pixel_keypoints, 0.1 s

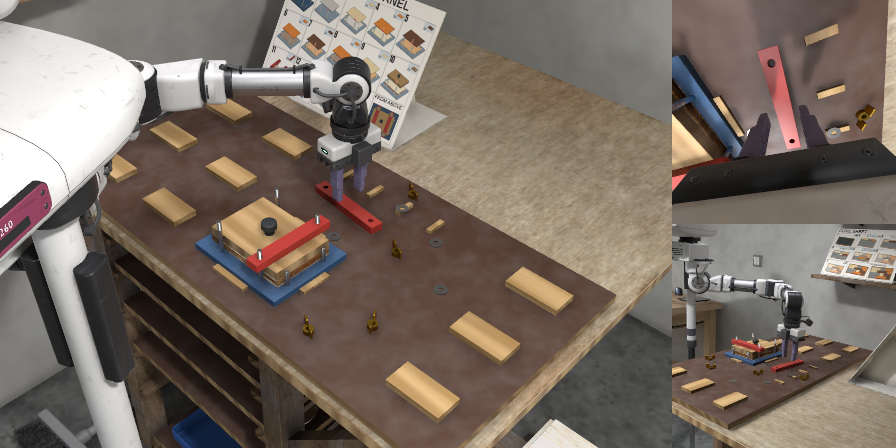R 23 -65 1499, -1 78 63, 78 -39 49, 40. Base. Camera 1837, 0 -77 -63

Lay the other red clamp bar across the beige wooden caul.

R513377508498467507525448508
